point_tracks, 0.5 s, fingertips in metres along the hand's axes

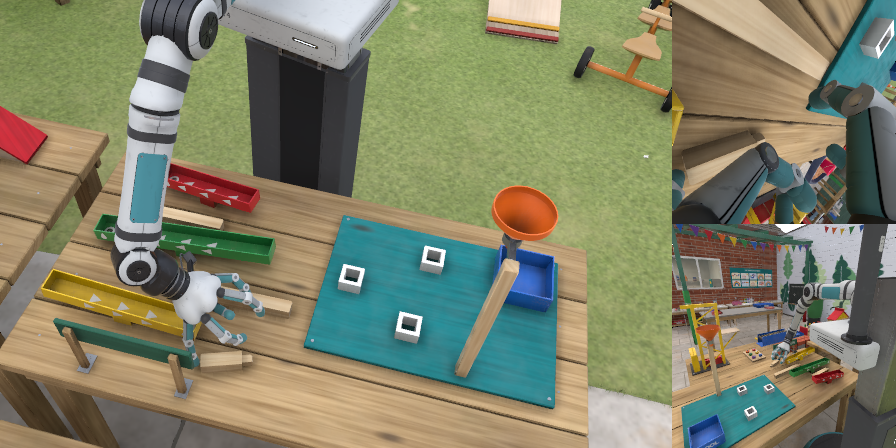R -193 188 1267, 61 50 61, 63 16 -76, 68, tips 0 28 100, 48 -16 147, 32 44 147, -25 35 147, -110 -35 131. Base. Camera 1193, 6 -62 -78
0: (190.5, 292.4, 1.193)
1: (225.3, 312.7, 1.300)
2: (248.2, 325.1, 1.233)
3 thumb: (0.000, 0.028, 0.100)
4 index: (0.048, -0.016, 0.147)
5 middle: (0.032, 0.044, 0.147)
6 ring: (-0.025, 0.035, 0.147)
7 little: (-0.110, -0.035, 0.131)
base: (0.000, 0.000, 0.000)

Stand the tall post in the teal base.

0: (202.5, 265.4, 1.194)
1: (219.1, 295.3, 1.302)
2: (252.2, 301.8, 1.254)
6 ring: (-0.025, 0.034, 0.147)
7 little: (-0.111, -0.036, 0.130)
